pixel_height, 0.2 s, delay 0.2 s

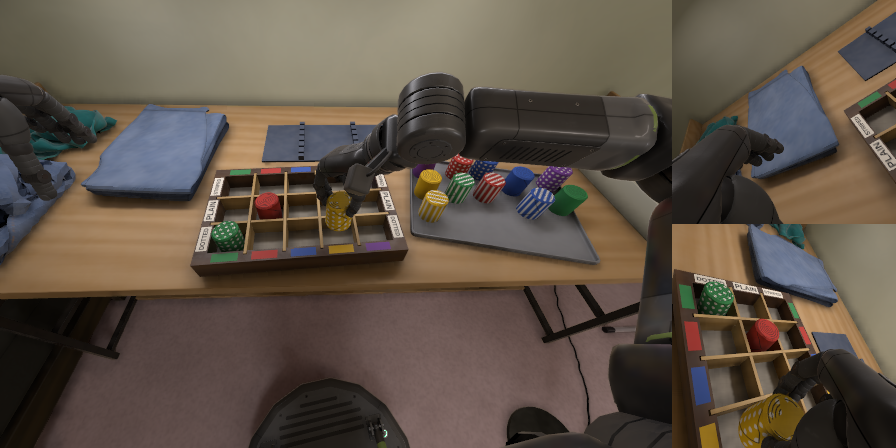R 16 339 308, 0 100 0, -78 0 63, 34, tips 15 21 124, 24 71 125, 6 70 125, -10 41 65, -21 39 58. L -361 230 278, 0 100 0, 19 0 -98, 96, tips 15 12 123, 21 -106 124, 4 -106 125, -13 -107 122, -28 -104 102. Base. Head -11 43. Camera 467, 3 79 61, 100 -3 0

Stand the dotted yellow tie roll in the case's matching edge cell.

R338208113500500500498t500502499i500500499m500499499r500500500l500500500 L065159237 B500500500
